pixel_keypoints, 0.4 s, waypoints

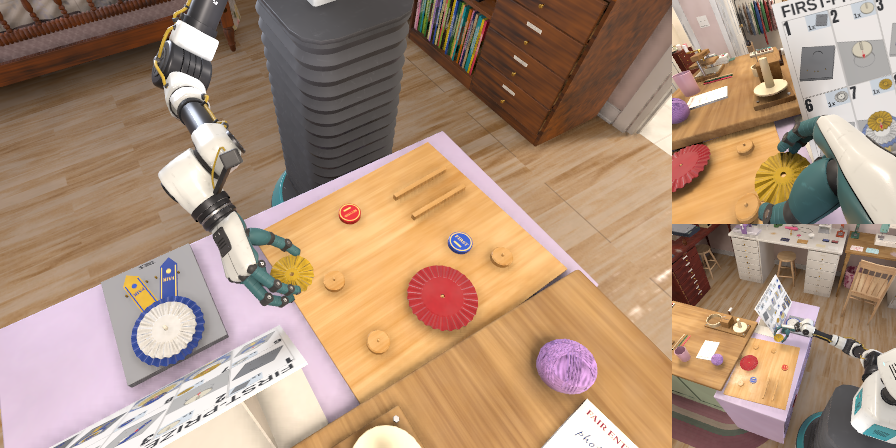R -73 78 664, 78 39 50, 0 79 -62, 65, tips 15 6 124, 23 82 126, 6 90 125, -10 43 56, -22 42 51. Base. Camera 693, -2 -55 -84

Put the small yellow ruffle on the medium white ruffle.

R285565495364591473345648486t499508500i500500500m500491500r500500500l500500500 B500500500
